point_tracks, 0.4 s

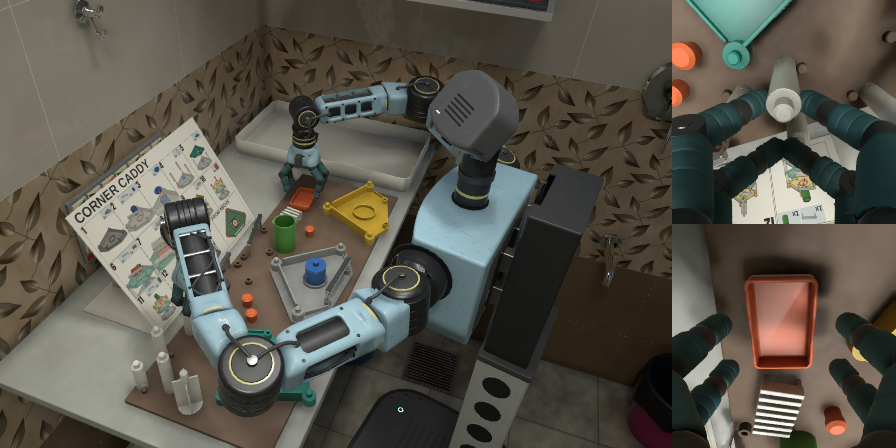R -86 -100 1464, -4 78 62, 96 21 -21, 67, tips 19 -42 131, 19 42 131, -19 42 131, -19 -42 131. L -263 163 1065, -4 78 62, -66 45 -60, 15, tips 19 15 130, 19 -16 130, -19 -5 127, -19 5 127. Base. Camera 904, 4 -78 -63
0: (303.1, 147.4, 1.389)
1: (287.9, 182.8, 1.473)
2: (318.4, 189.2, 1.455)
3: (0.019, -0.042, 0.131)
4: (0.019, 0.042, 0.131)
5: (-0.019, 0.042, 0.131)
6: (-0.019, -0.042, 0.131)
10: (193.4, 261.0, 0.990)
11: (193.7, 310.9, 1.054)
12: (208.1, 301.3, 1.076)
13: (0.019, 0.015, 0.130)
14: (0.019, -0.016, 0.130)
15: (-0.019, -0.005, 0.127)
16: (-0.019, 0.005, 0.127)
base: (0.000, 0.000, 0.000)

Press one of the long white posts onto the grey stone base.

0: (303.1, 147.4, 1.389)
1: (287.7, 182.8, 1.473)
2: (318.5, 189.2, 1.455)
10: (199.1, 247.5, 0.975)
11: (202.3, 296.8, 1.044)
12: (210.6, 291.4, 1.056)
13: (0.019, -0.006, 0.119)
14: (0.019, 0.018, 0.109)
15: (-0.019, 0.017, 0.113)
16: (-0.019, -0.017, 0.113)
